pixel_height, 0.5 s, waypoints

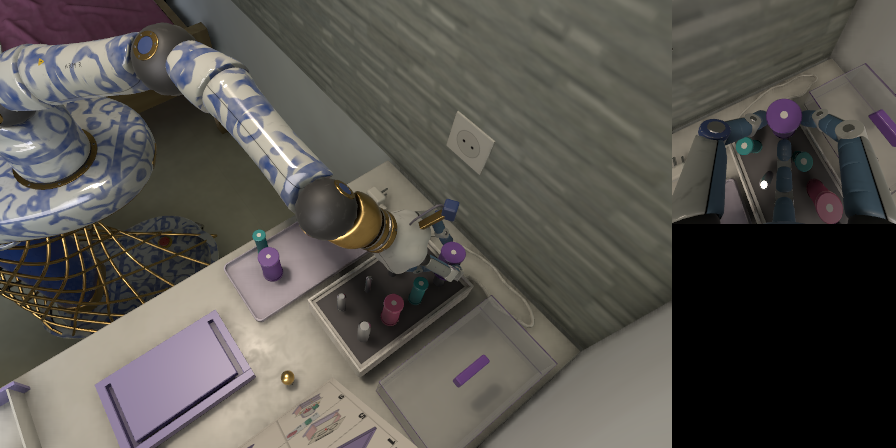R 164 613 309, 70 70 10, -24 36 -90, 38, tips 0 -27 147, 24 14 147, -22 13 146. Base. Camera 749, 0 85 52, 100 0 0

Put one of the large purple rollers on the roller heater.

R435269092500500500498t500502500i499498500m500500500 B500500500
